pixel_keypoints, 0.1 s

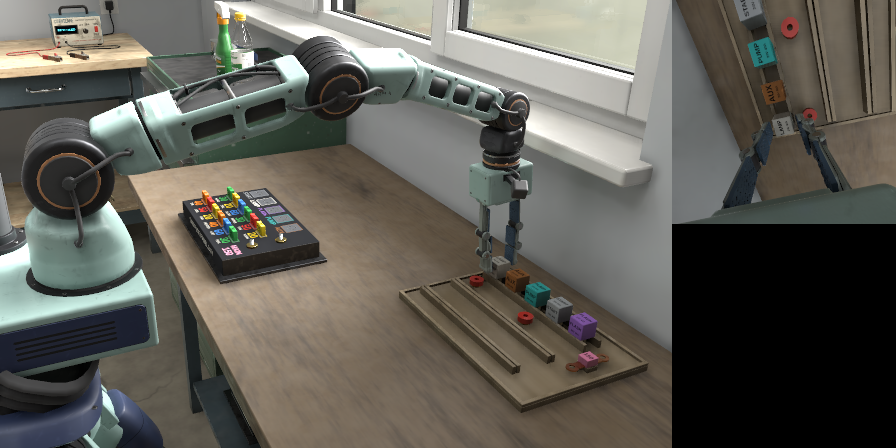R 300 59 1282, 8 90 43, -91 24 -35, 43. Base. Camera 645, 0 -91 -41

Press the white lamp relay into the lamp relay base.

R662461502674543501646556502 B500500500
